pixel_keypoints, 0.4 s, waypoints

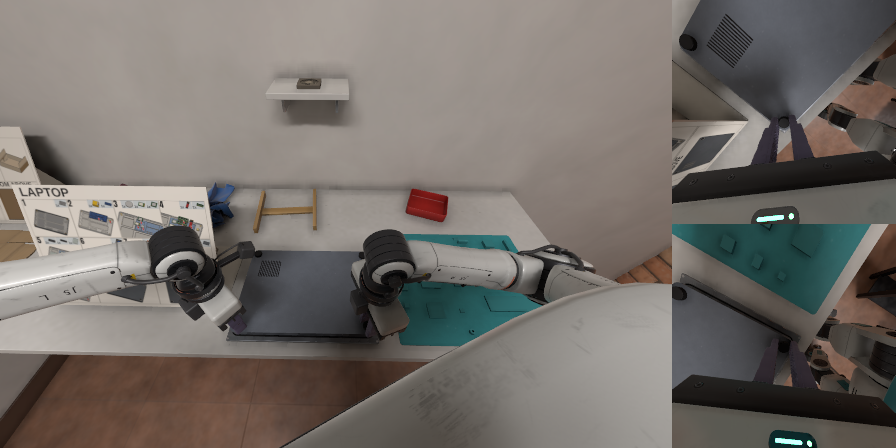R 71 221 510, 0 68 73, 33 69 -64, 21. L -222 218 513, 0 69 73, 76 47 -45, 20. Base. Head -24 47. Camera 1369, 0 -68 -73

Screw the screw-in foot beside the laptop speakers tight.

R538613500525631508537666492 L379608500407657494393633506 B500500500
